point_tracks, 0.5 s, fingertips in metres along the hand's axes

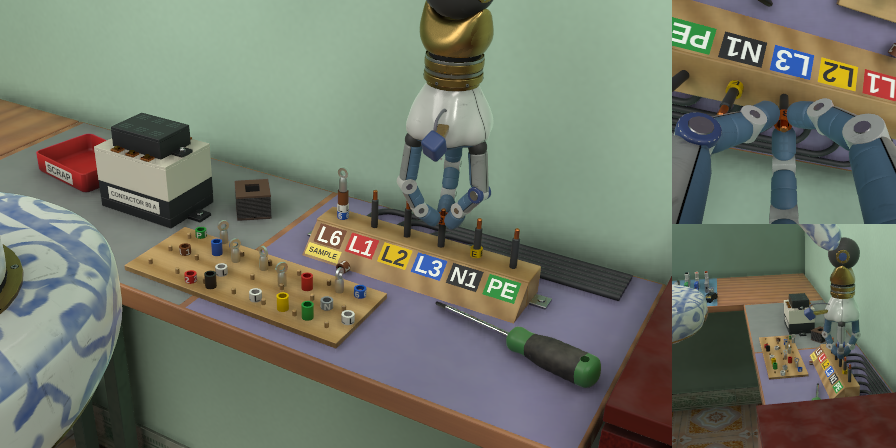R 117 -13 960, -1 88 48, -69 -35 64, 8, tips 0 -12 146, 10 6 146, -11 6 147. Base. Camera 1243, 1 -88 -48
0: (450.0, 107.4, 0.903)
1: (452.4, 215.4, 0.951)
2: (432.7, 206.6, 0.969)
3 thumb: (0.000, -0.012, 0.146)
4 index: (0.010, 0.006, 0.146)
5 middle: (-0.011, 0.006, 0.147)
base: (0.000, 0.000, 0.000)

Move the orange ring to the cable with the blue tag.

0: (447.7, 132.5, 0.916)
1: (447.2, 236.5, 0.966)
2: (433.7, 229.9, 0.979)
3 thumb: (0.000, -0.003, 0.141)
4 index: (-0.002, -0.001, 0.139)
5 middle: (0.002, -0.002, 0.139)
